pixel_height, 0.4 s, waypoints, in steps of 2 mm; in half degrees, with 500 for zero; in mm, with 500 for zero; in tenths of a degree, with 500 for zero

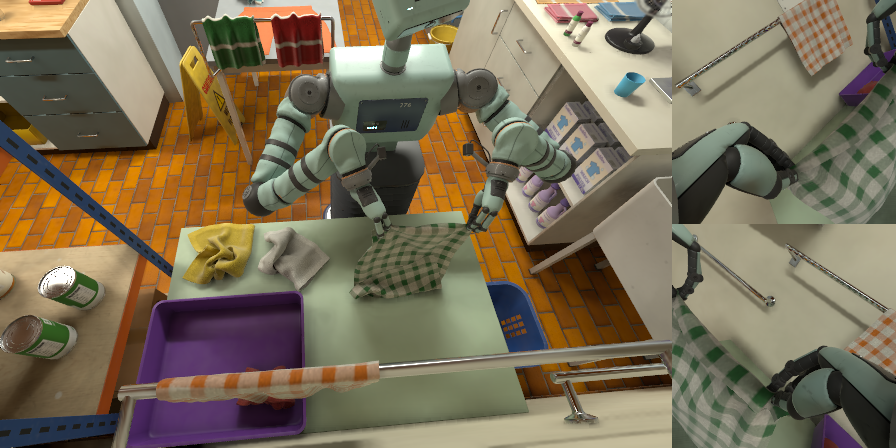R 108 604 339, 28 94 -20, 27 -27 -92, 0, tips 12 40 102, 23 42 104, 3 47 105. L 317 606 355, -24 94 -23, 13 26 96, 0, tips 13 -38 102, 15 -49 105, 4 -46 104. Base. Camera 1716, 1 86 50, 100 -1 0

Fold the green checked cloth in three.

R384214586499499492500t504519489i494489494m501490495 L480209585500500500501t503480489i501518492m500505497 B500500500
